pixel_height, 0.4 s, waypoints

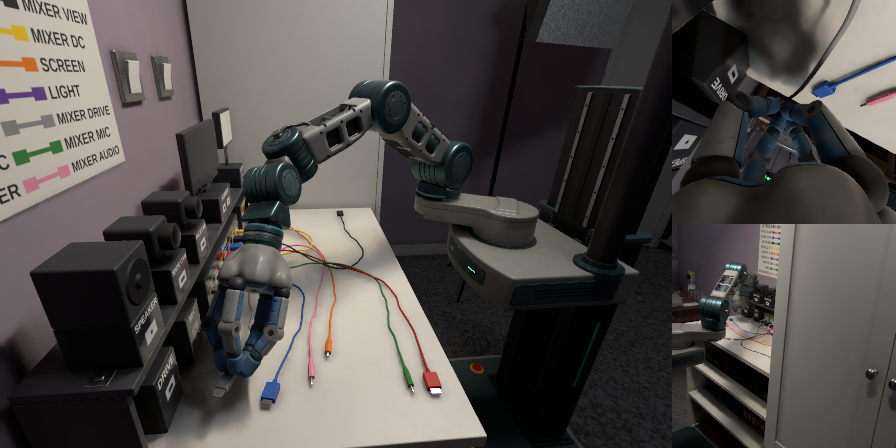R -127 356 349, -11 74 -66, 96 -9 -26, 12, tips 0 -21 157, 7 0 158, 0 11 160, -6 0 157. Base. Camera 430, 0 40 92, 100 -1 0

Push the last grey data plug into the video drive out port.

R238363075501537500488t500535475i452500450m500447446r546500452 B500500500
